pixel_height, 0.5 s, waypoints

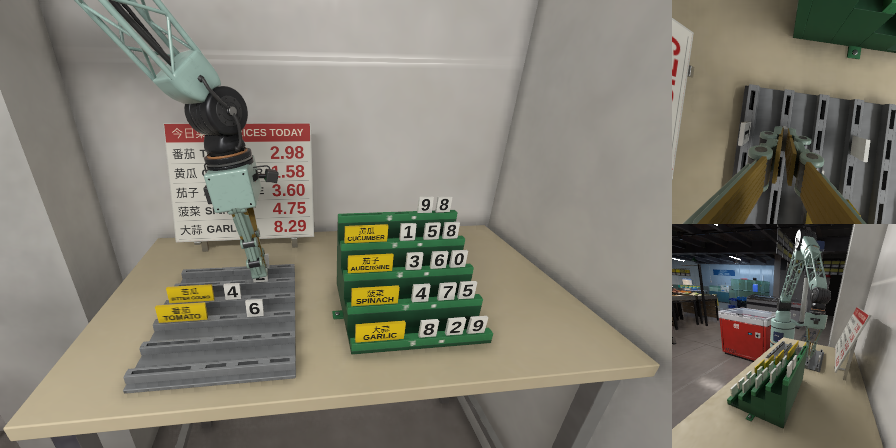R -171 402 643, 14 99 1, 12 0 -99, 5. Base. Camera 456, 1 41 91, 100 -1 0

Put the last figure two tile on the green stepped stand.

R257258075500500500495 B500500500
